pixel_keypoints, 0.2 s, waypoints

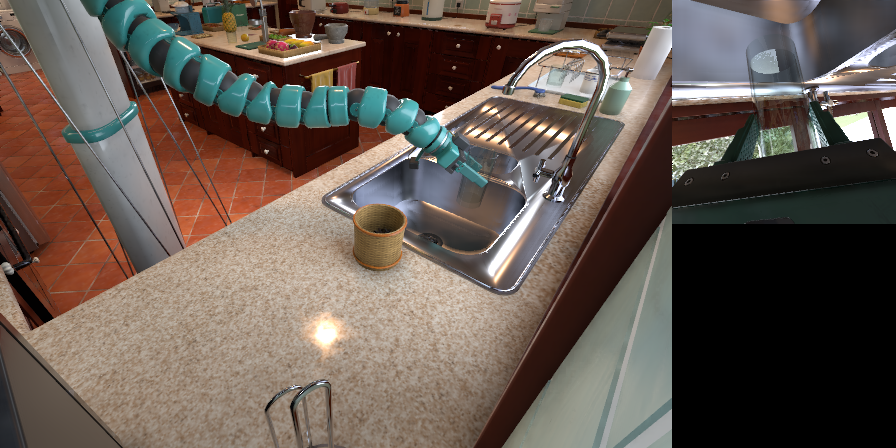R 348 -122 845, 82 53 23, 16 -60 78, 65. Camera 1397, -1 -79 -61

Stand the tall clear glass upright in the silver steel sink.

R602396519640448524635426513
